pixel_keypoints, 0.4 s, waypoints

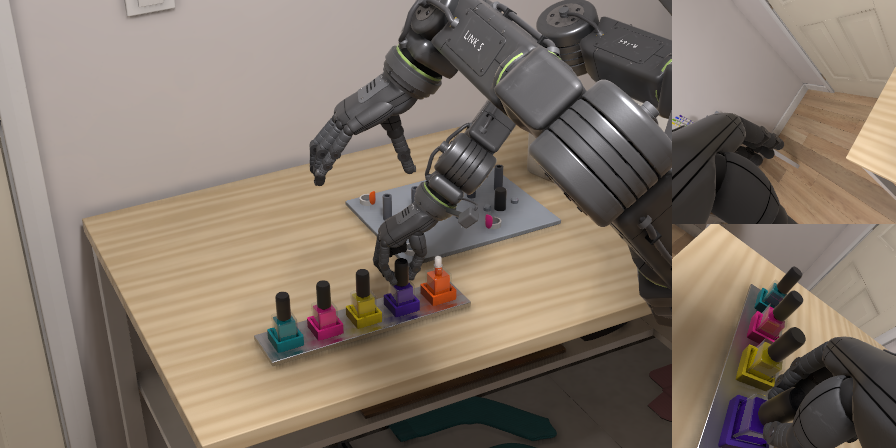R 98 78 1691, 4 86 50, -100 7 -4, 12, tips 10 26 104, 20 52 105, 5 50 105, -8 34 49, -18 33 44. L 32 -63 1253, 4 86 50, 100 -4 -1, 81, tips 13 10 103, 18 -89 104, 3 -90 105, -11 -90 102, -24 -88 86. Base. Camera 993, -4 -86 -51

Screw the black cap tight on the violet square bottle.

R563476501569582497558576504t507519493i498489496m500490496r500500500l500501499 L523266500
